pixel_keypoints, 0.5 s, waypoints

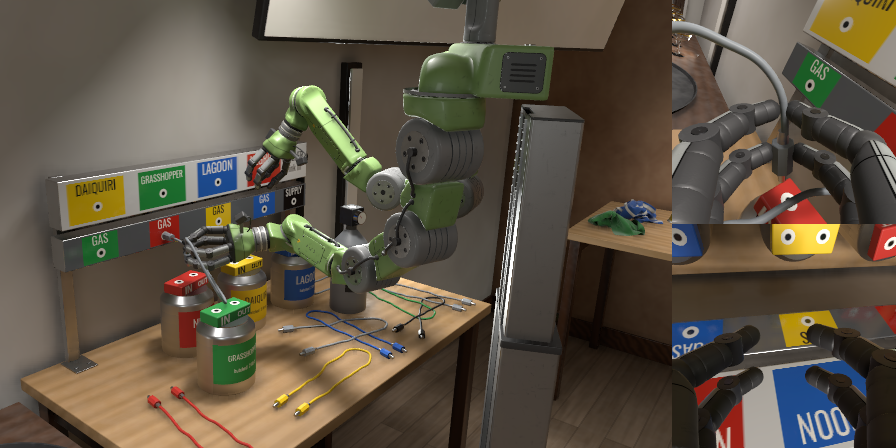R -203 -116 1682, -52 77 36, -52 5 -85, 34, tips 18 -25 147, 18 25 146, -18 25 146, -18 -25 147. L -340 60 1451, -95 14 -27, -30 -65 70, 3, tips 18 8 147, 18 -11 147, -18 -15 146, -18 13 146. Base. Camera 767, 4 -96 -28

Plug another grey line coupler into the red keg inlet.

R446380500429434498419434502t500500500i500500500m500500500r500500500 L404537525353537535354541536t500482491i500526487m500522490r500477489 B500500500
